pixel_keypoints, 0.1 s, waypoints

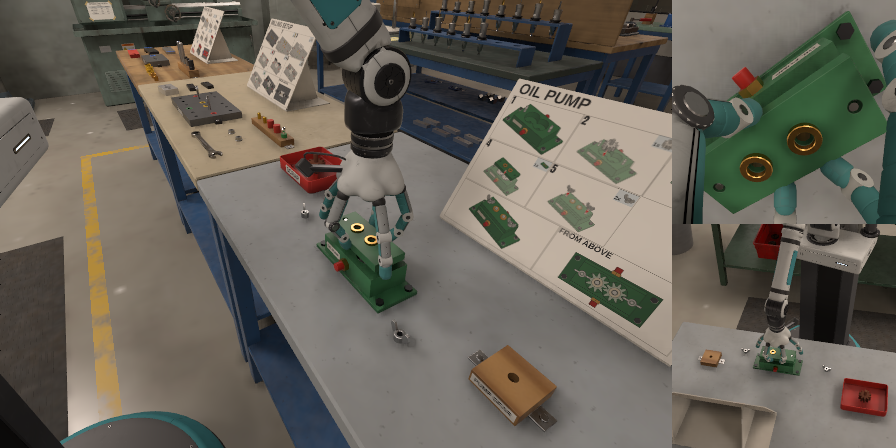R 50 17 604, 0 82 57, 86 -30 42, 57, tips 0 -38 146, 89 -29 145, 21 29 146, -20 30 146, -89 -29 145. Base. Camera 432, 0 -82 -57

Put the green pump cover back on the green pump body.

R533425513514530515544512506t500528487i500500500m496477491r504478492l500500500 B500500500
